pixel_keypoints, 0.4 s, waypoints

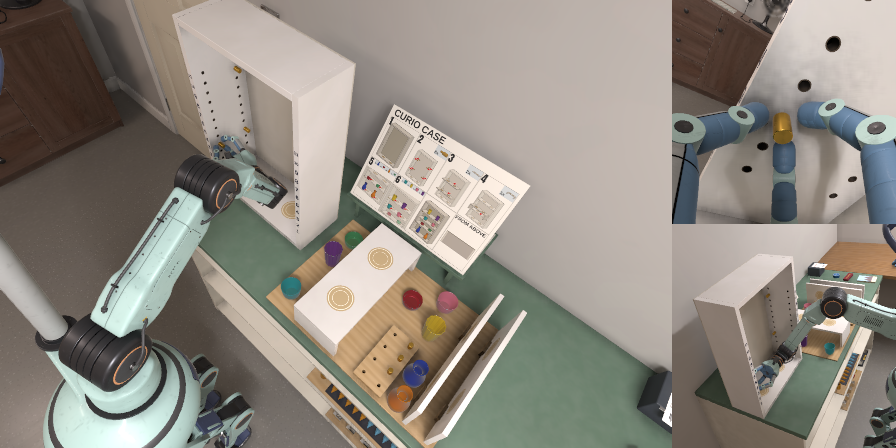R -362 -251 1255, -68 -63 38, 73 -54 42, 25, tips 0 -21 146, 17 10 146, -18 10 146. Base. Camera 1071, 7 -57 -82

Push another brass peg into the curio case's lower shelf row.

R411423489381396488396384491t500498502i501500500m499500500 B500500500
